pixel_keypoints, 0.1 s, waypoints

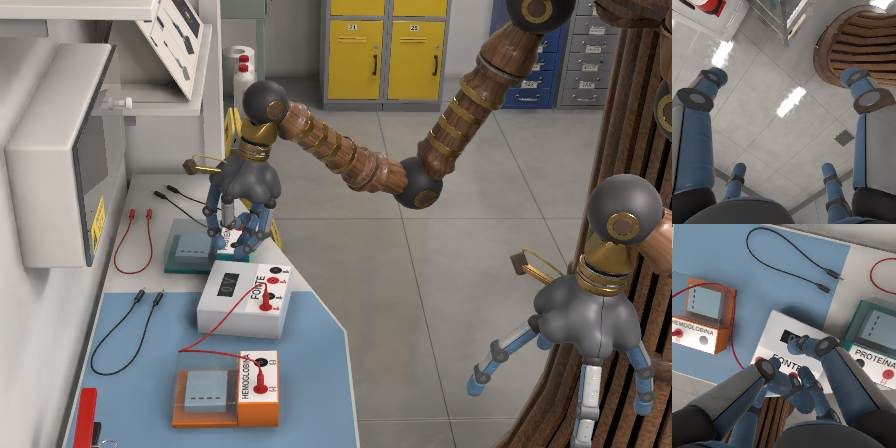R -198 39 1778, -26 90 35, 42 -22 88, 0, tips 0 34 122, 20 0 179, 0 44 179, -20 0 179. L 289 220 1219, -13 83 54, 2 -54 84, 195, tips 0 110 179, 110 0 179, 0 -110 179, -110 0 179. Base. Camera 1127, 3 -85 -52

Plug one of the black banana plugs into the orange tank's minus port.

R366459515352540525355533525t500500500i500500500m500500501r500500500 L747644500707672500738844500 B500500500
